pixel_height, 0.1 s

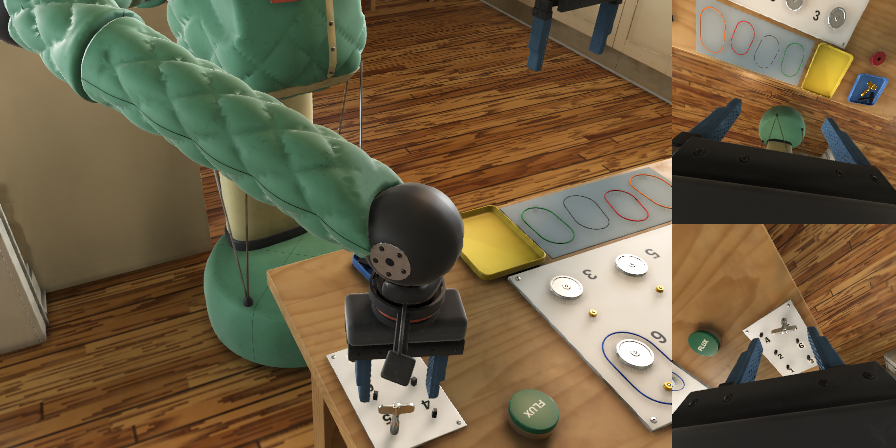R 65 542 416, 1 100 1, -100 1 -6, 62. L 330 354 852, 0 100 0, -88 0 -48, 110. Camera 628, 0 61 79, 100 0 0

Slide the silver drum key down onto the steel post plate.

R400359128500500500500 L566051274500500500500
